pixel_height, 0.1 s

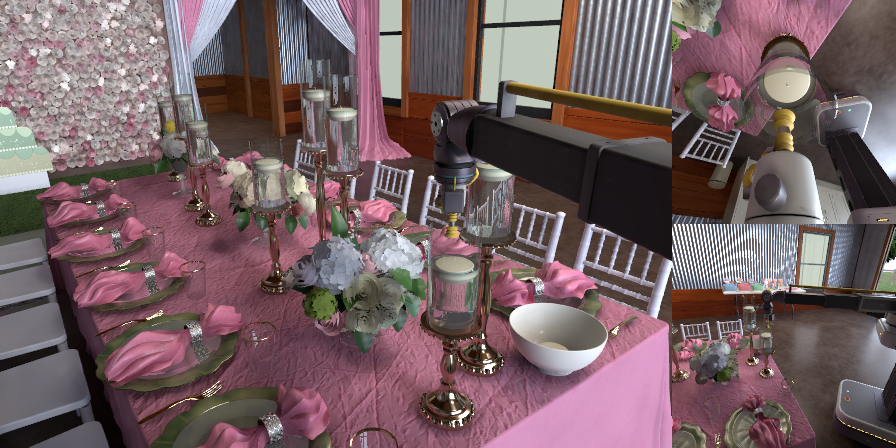R 187 327 808, 0 100 0, 98 0 -19, 40. Camera 711, -1 35 94, 100 4 0

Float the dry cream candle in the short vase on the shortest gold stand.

R454207437
